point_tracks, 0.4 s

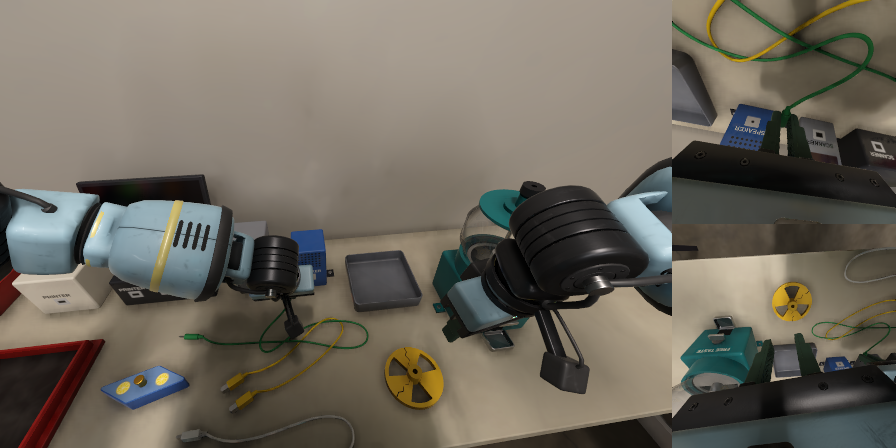R 180 148 388, -7 64 76, -95 18 -24, 30. L -102 150 586, -6 43 90, -99 8 -10, 11. Base. Camera 557, 0 -78 -62
0: (509.2, 288.5, 0.296)
1: (477.1, 322.6, 0.394)
2: (447.2, 332.3, 0.382)
10: (280.4, 279.0, 0.478)
11: (279.9, 293.6, 0.585)
12: (294.4, 292.1, 0.588)
base: (0.000, 0.000, 0.000)

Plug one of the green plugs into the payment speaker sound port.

0: (509.3, 288.5, 0.297)
1: (477.1, 322.6, 0.394)
2: (447.3, 332.2, 0.383)
10: (301.7, 277.3, 0.508)
11: (300.1, 290.8, 0.616)
12: (309.0, 289.9, 0.618)
